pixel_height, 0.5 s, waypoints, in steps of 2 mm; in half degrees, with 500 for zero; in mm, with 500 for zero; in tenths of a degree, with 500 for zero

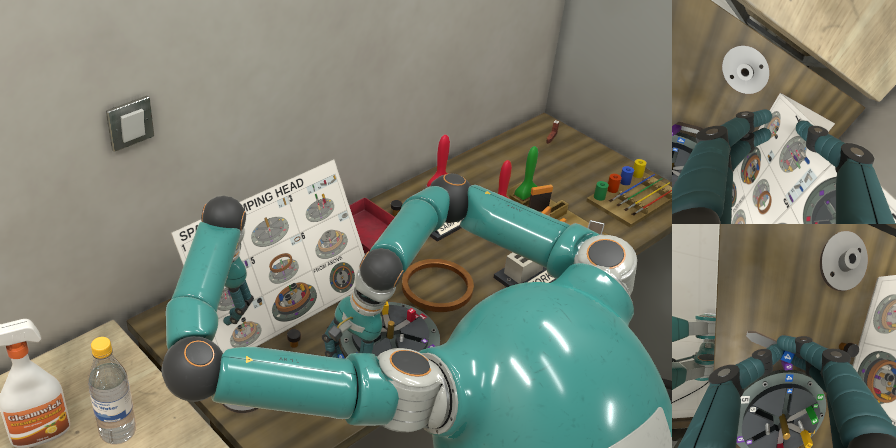R 33 1283 1203, -27 96 2, -76 -23 61, 0, tips 0 -9 145, 12 1 143, -12 13 147. L -191 1213 1257, -9 99 8, -92 -12 38, 26, tips 0 22 145, 12 -21 147, -12 -22 146. Base. Camera 2172, 1 63 78, 100 -2 0

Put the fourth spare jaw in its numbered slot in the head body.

R349337459504441489500t500511495i500498499m500487495 L219309479500500500499t500501500i500500500m500500500 B500500500
